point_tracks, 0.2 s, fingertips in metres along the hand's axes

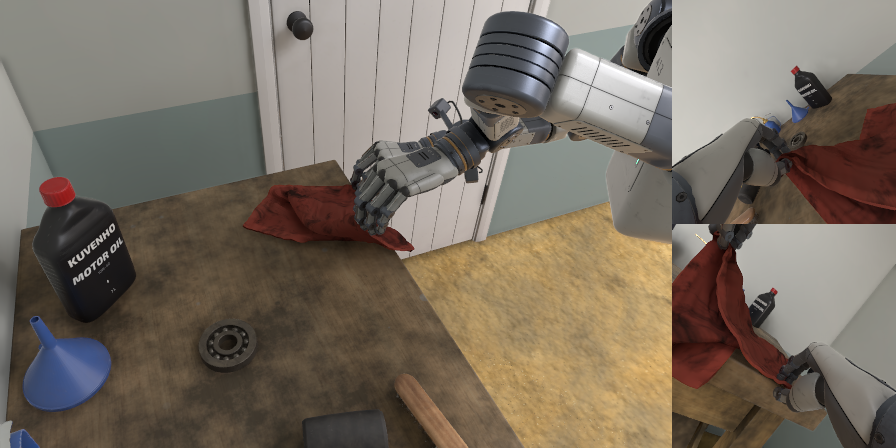R 57 -64 1040, -63 66 40, -73 -36 -58, 7, tips 15 39 125, 21 60 126, 4 61 127, -12 53 122, -27 53 109. L 56 -7 793, -42 80 43, 81 12 57, 3, tips 15 -47 122, 21 -65 125, 4 -65 124, -13 -63 121, -28 -64 109. Camera 661, 0 -74 -67
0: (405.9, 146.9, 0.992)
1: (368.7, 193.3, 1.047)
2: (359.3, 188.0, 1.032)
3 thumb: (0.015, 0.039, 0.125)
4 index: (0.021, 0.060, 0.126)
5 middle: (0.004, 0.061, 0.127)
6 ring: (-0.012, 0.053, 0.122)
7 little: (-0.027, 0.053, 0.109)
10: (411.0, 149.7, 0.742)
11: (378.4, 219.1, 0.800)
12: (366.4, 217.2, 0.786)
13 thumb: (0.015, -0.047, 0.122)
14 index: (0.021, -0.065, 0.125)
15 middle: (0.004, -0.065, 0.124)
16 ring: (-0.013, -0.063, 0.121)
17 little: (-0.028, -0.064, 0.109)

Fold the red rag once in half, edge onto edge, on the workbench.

0: (405.3, 147.9, 0.994)
1: (367.6, 193.8, 1.048)
2: (360.4, 189.9, 1.037)
3 thumb: (0.015, 0.044, 0.125)
4 index: (0.021, 0.059, 0.126)
5 middle: (0.004, 0.056, 0.126)
6 ring: (-0.013, 0.048, 0.122)
7 little: (-0.028, 0.050, 0.109)
10: (410.9, 149.6, 0.742)
11: (377.4, 219.0, 0.799)
12: (367.2, 217.3, 0.787)
13 thumb: (0.018, -0.063, 0.114)
14 index: (0.020, -0.055, 0.122)
15 middle: (0.004, -0.062, 0.123)
